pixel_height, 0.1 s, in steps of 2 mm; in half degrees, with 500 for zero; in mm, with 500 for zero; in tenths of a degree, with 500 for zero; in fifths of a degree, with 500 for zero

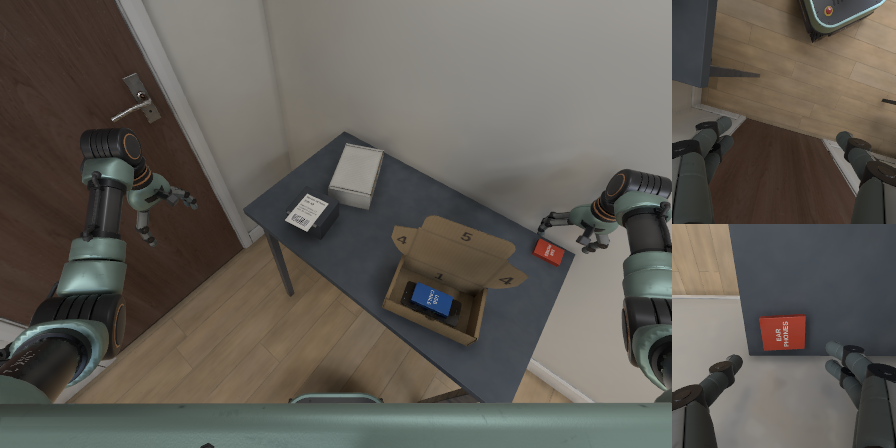R 611 658 411, 10 99 14, -80 0 60, 92, tips 0 -55 145, 12 53 147, -12 54 147. L -412 594 422, 0 100 0, -44 0 -90, 115, tips 0 67 145, 12 -65 147, -12 -65 147. Base. Head 0 55. Camera 1523, 0 82 57, 100 0 0

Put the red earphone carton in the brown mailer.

R558242420500500500501t500500500i500500500m500500500 L171220464500500500501t500501500i500500500m500500500 B500500500 E500500
